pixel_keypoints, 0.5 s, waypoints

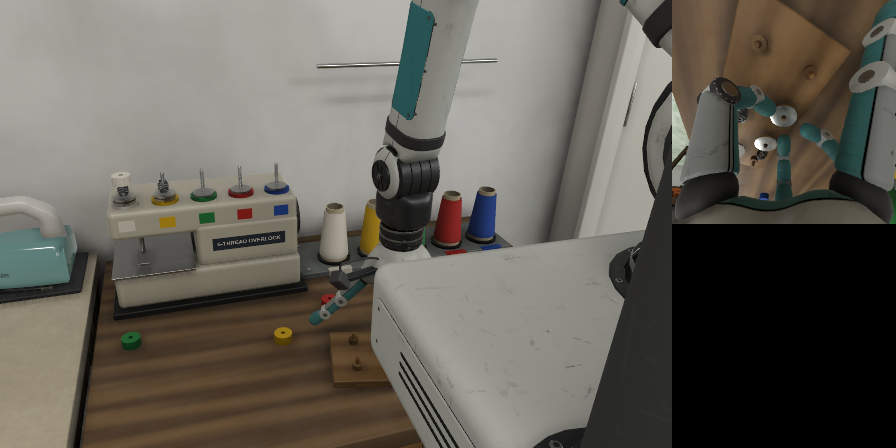R 86 159 805, -1 90 43, 39 -39 83, 40, tips 0 -28 132, 112 -36 130, 17 23 133, -16 22 133, -113 -37 129. Base. Camera 524, 2 -90 -44

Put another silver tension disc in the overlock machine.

R562564506551680515560654498t500508500i501500499m495493500r504494500l501500501 B500500500
